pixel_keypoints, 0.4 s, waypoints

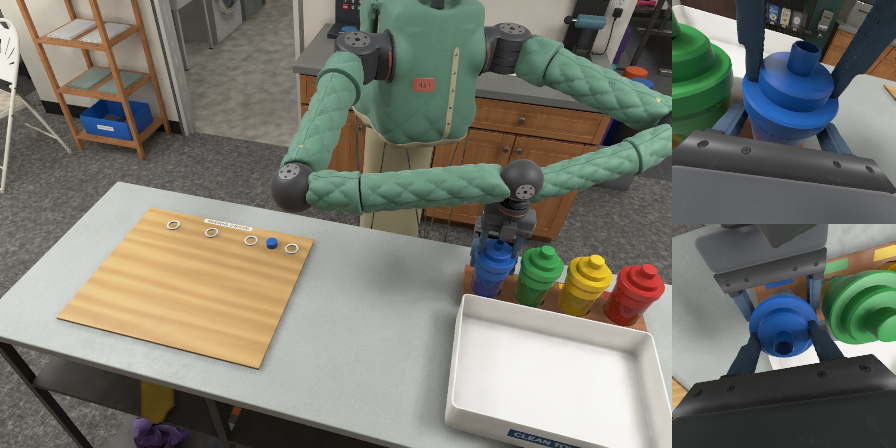R 389 62 1145, -1 74 67, 97 18 -18, 65. L 389 103 1184, -28 86 -44, -96 -21 20, 83. Base. Camera 987, 1 -74 -67

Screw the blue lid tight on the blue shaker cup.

R672480500640530502681543498 L658497500631553499677567500 B500500500
